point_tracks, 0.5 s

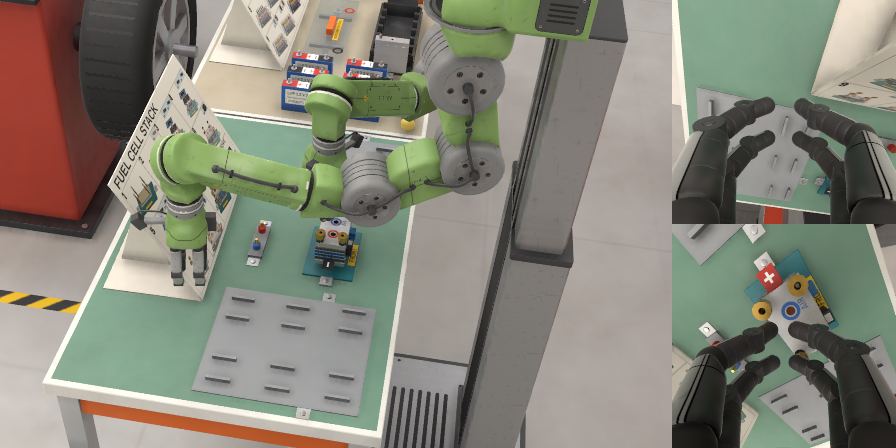R -20 -31 1784, -4 74 67, 74 47 -47, 9, tips 19 -13 147, 18 12 147, -18 12 147, -18 -12 147. L -254 84 1622, -4 74 67, -5 -68 74, 17, tips 18 17 147, 18 -16 147, -18 -16 147, -18 16 147. Base. Camera 1296, 5 -74 -67
0: (326.9, 157.7, 1.703)
1: (319.0, 203.4, 1.790)
2: (330.0, 210.3, 1.777)
3: (0.019, -0.013, 0.147)
4: (0.018, 0.012, 0.147)
5: (-0.018, 0.012, 0.147)
6: (-0.018, -0.012, 0.147)
10: (185.5, 220.0, 1.541)
11: (190.6, 263.3, 1.636)
12: (189.3, 278.4, 1.609)
13: (0.018, 0.017, 0.147)
14: (0.018, -0.016, 0.147)
15: (-0.018, -0.016, 0.147)
16: (-0.018, 0.016, 0.147)
base: (0.000, 0.000, 0.000)

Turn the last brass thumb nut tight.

0: (333.2, 151.9, 1.714)
1: (323.4, 201.6, 1.793)
2: (337.9, 200.1, 1.798)
10: (185.6, 220.1, 1.541)
11: (190.7, 263.4, 1.636)
12: (189.3, 278.5, 1.609)
16: (-0.018, 0.017, 0.147)
